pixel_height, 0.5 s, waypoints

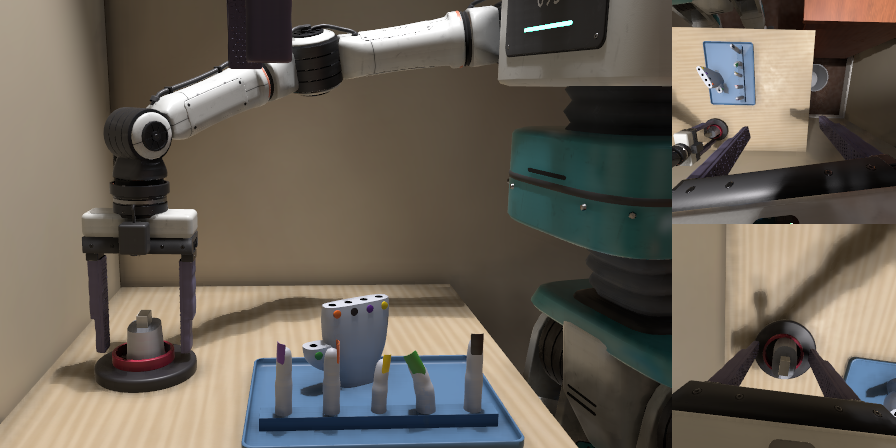R -238 312 800, -2 100 0, 100 2 5, 92. L -53 -26 450, 0 100 0, 22 0 -97, 128. Base. Camera 351, 0 20 98, 100 -1 0

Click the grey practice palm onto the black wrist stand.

R145318068500499501500 L255046377 B500500500
